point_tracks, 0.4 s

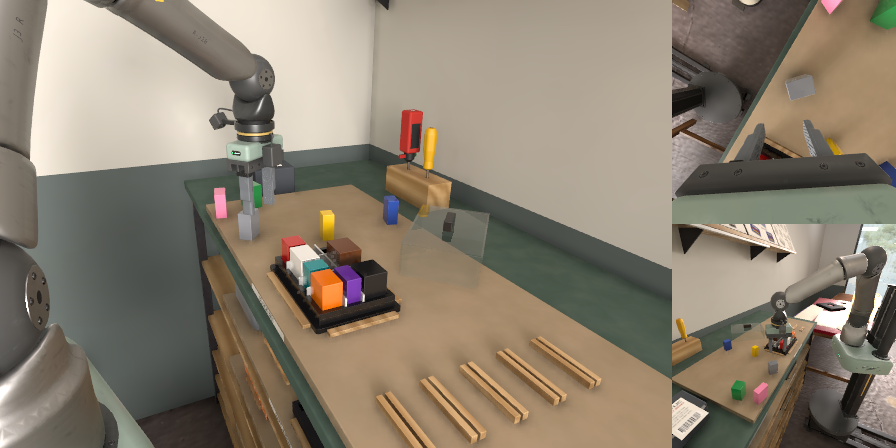R -144 -40 836, -1 92 38, 44 -34 83, 54. Base. Camera 401, 1 -92 -39
0: (254.4, 138.1, 0.790)
1: (246.2, 208.1, 0.805)
2: (269.3, 196.2, 0.866)
base: (0.000, 0.000, 0.000)

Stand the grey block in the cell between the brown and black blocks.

0: (243.0, 135.1, 0.834)
1: (238.8, 201.9, 0.848)
2: (254.3, 189.8, 0.914)
